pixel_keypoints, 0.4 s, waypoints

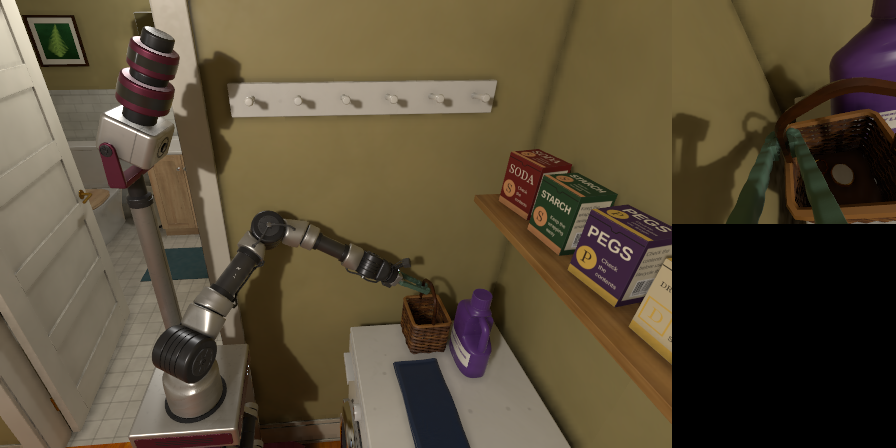R 312 227 1332, 79 37 48, 20 59 -78, 6. Camera 1048, 0 -86 -51

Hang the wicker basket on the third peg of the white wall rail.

R564542457589557456591561462
